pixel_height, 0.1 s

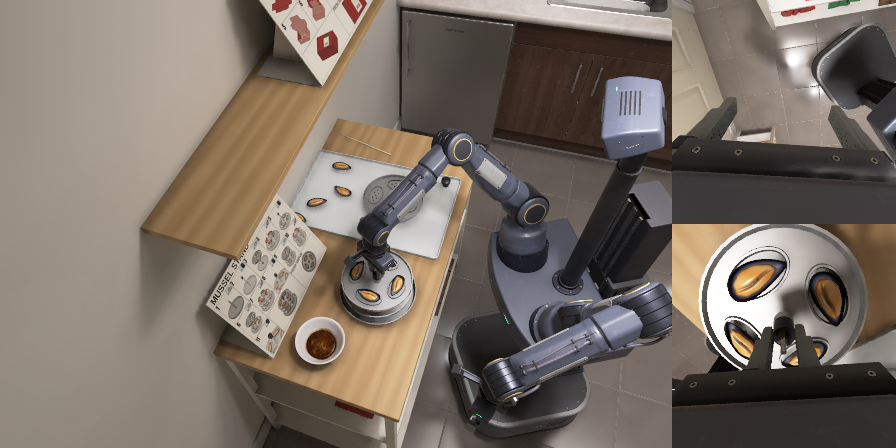R -10 1372 802, 0 100 0, -64 0 77, 24. L 228 1322 381, -7 100 5, 57 0 82, 110. Base. Camera 1503, -8 81 58, 100 10 0

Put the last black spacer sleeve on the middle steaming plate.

R376270131500500500522 L480405181 B500500500
